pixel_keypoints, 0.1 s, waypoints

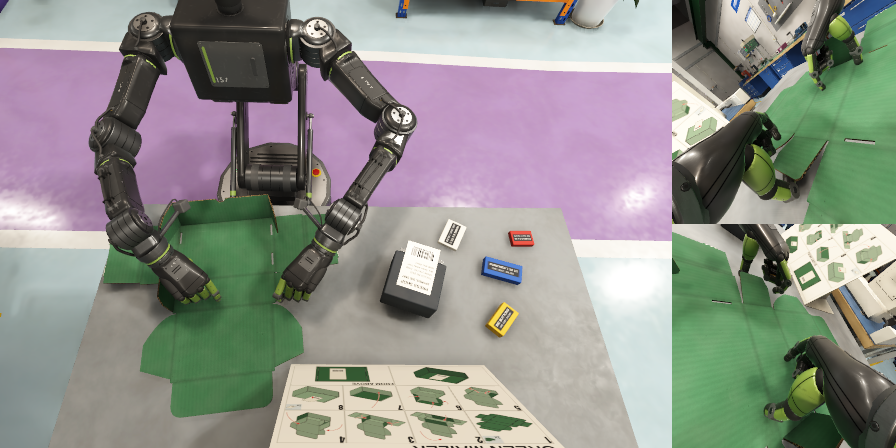R -309 147 867, 0 46 89, 78 55 -29, 50, tips 15 2 124, 15 90 125, 6 44 74, -10 40 66, -22 39 59. L -103 158 867, -24 67 70, 58 -48 66, 29, tips 16 -16 107, 16 -77 108, 6 -43 74, -10 -40 66, -22 -39 60. Base. Camera 1657, 2 -46 -89

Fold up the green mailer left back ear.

R351567513360582510378606512t500503501i500500500m500500500r500500500l500500500 L449553470448591472437608476t500500500i500500500m499500500r500500501l500501500 B499500500
